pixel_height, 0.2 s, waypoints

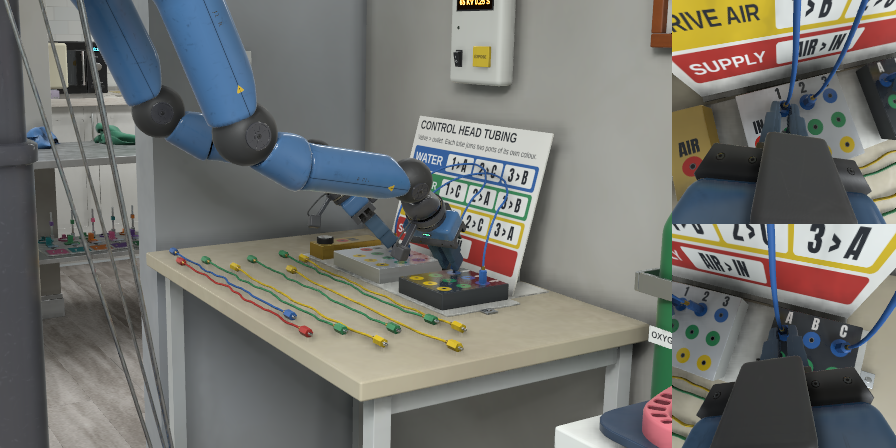R 213 405 1702, 39 74 54, 81 -1 -58, 14. L 109 405 1886, 67 74 5, 8 0 -100, 14. Base. Camera 466, 0 20 98, 100 -1 0

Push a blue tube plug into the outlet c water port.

R450268044501500501486 L388246043500500502486 B500501500
